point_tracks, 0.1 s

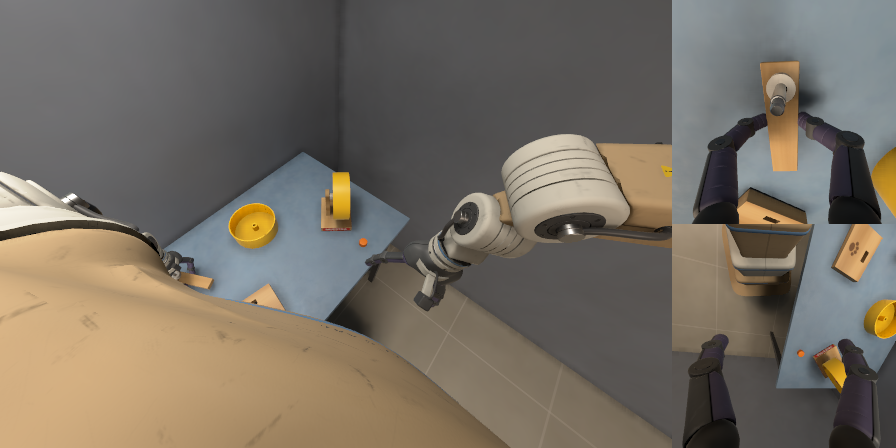R 134 118 462, -21 49 84, -84 -54 11, 126, tips 0 -74 146, 0 74 147. L -517 189 784, 0 54 84, 21 -82 53, 29, tips 0 22 145, 0 -24 146. Base. Camera 798, 0 -54 -84
0: (433.6, 259.5, 0.361)
1: (431.0, 300.6, 0.455)
2: (369.6, 260.6, 0.470)
3: (0.000, -0.074, 0.146)
4: (0.000, 0.074, 0.147)
10: (165.7, 263.9, 0.683)
11: (191.2, 270.5, 0.797)
12: (183.4, 283.9, 0.771)
13: (0.000, 0.022, 0.145)
14: (0.000, -0.024, 0.146)
base: (0.000, 0.000, 0.000)

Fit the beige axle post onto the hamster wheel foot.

0: (433.5, 259.5, 0.361)
1: (431.0, 300.6, 0.455)
2: (369.6, 260.6, 0.470)
10: (162.2, 261.1, 0.659)
11: (186.2, 269.8, 0.770)
12: (180.0, 279.3, 0.752)
13: (0.000, -0.004, 0.133)
14: (0.000, 0.016, 0.126)
